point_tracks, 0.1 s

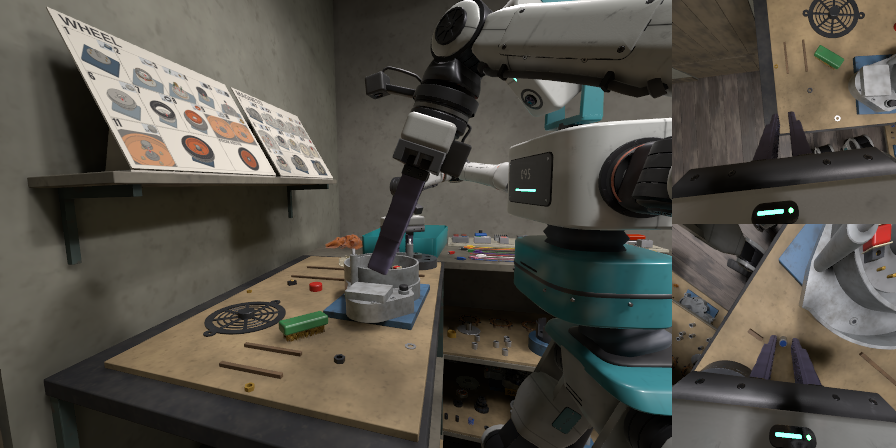R 211 142 1002, 3 99 12, -98 5 -17, 28. L 58 44 393, -32 92 23, 31 -12 94, 17. Base. Camera 1153, -3 -99 -11
0: (401.3, 230.2, 0.988)
1: (408.7, 267.1, 1.006)
2: (394.4, 268.2, 0.998)
10: (418.1, 165.8, 0.366)
11: (383.7, 255.2, 0.410)
12: (378.6, 262.0, 0.375)
base: (0.000, 0.000, 0.000)

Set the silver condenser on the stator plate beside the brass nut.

0: (401.7, 231.7, 0.989)
1: (408.9, 268.5, 1.007)
2: (394.7, 269.6, 0.998)
10: (418.3, 165.7, 0.366)
11: (383.8, 255.1, 0.410)
12: (378.7, 261.8, 0.375)
